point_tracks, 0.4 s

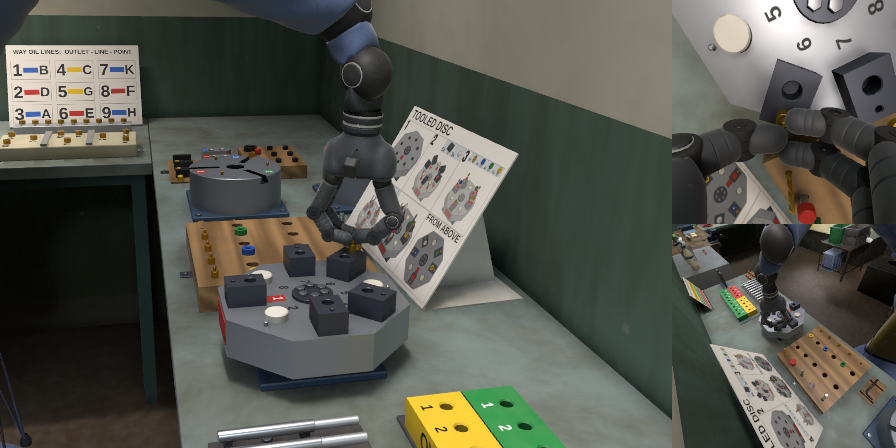R 28 30 1185, -6 94 34, -96 -15 23, 0, tips 0 -9 156, 15 10 157, -15 7 159. Camera 1356, 3 -94 -33
0: (358.2, 167.8, 1.144)
1: (358.9, 243.0, 1.182)
2: (346.4, 241.0, 1.187)
3: (0.000, -0.009, 0.156)
4: (0.015, 0.010, 0.157)
5: (-0.015, 0.007, 0.159)

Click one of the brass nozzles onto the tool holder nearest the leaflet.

0: (358.5, 168.2, 1.143)
1: (358.9, 243.3, 1.182)
2: (346.4, 241.3, 1.186)
3: (0.000, -0.008, 0.157)
4: (0.015, 0.006, 0.159)
5: (-0.015, 0.006, 0.159)
